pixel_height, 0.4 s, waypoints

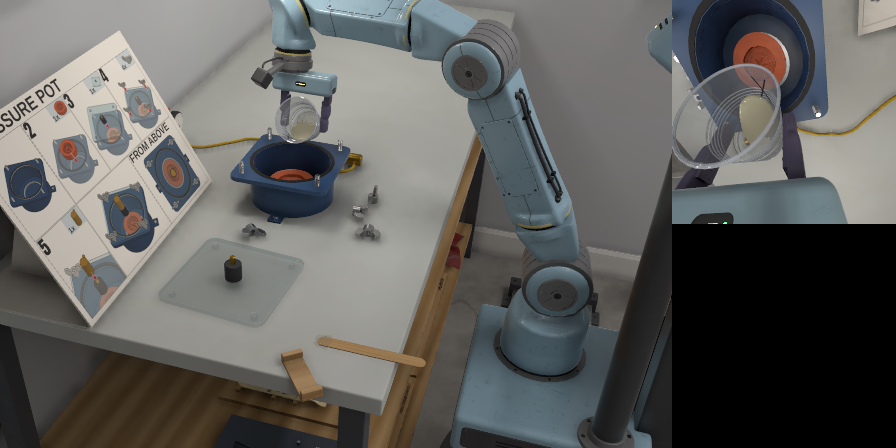R -65 614 1267, -6 98 -19, -96 0 30, 60. Camera 732, 2 55 84, 100 -3 0

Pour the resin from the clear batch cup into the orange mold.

R287121115519500494497
